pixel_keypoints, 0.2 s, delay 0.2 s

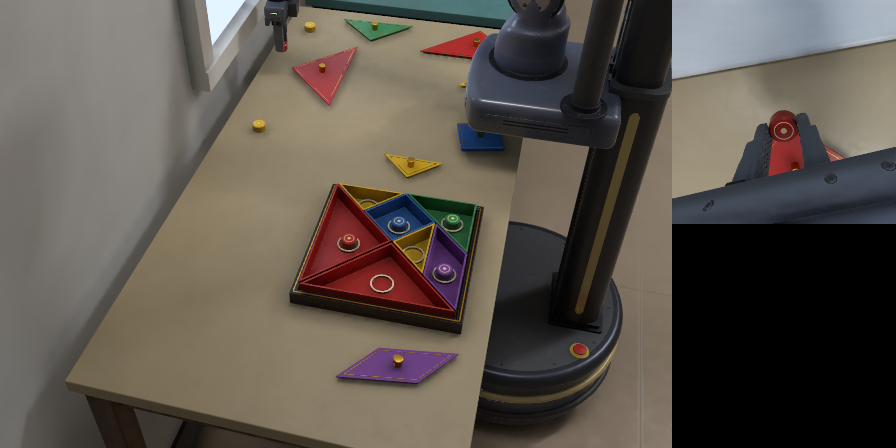R -132 -439 1927, 1 73 69, 14 -68 72, 29. Base. Camera 1075, -2 -73 -68

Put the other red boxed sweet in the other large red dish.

R451183457452260460456246458 B500500500
